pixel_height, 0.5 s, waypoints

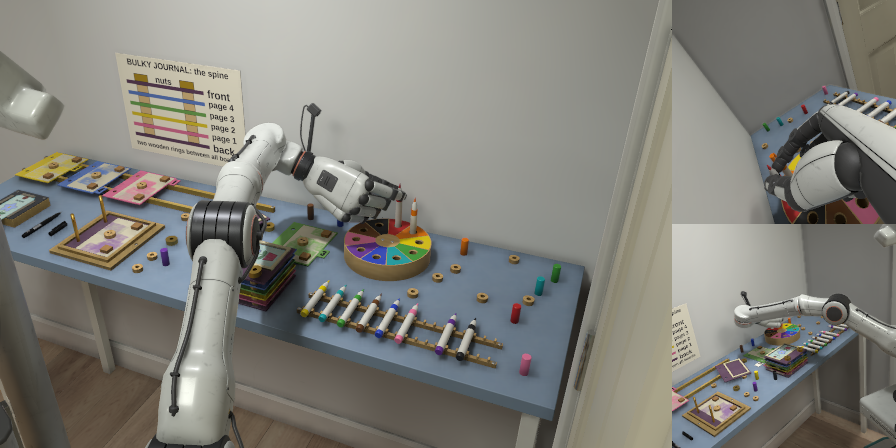R 122 693 1263, 78 49 39, 44 1 -90, 0, tips 30 53 177, 31 81 176, 8 57 90, -14 54 83, -31 53 78. Base. Camera 811, 0 52 86, 100 0 0

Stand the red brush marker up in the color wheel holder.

R393200105t501508498i499494498m500499501r500500500l501500500
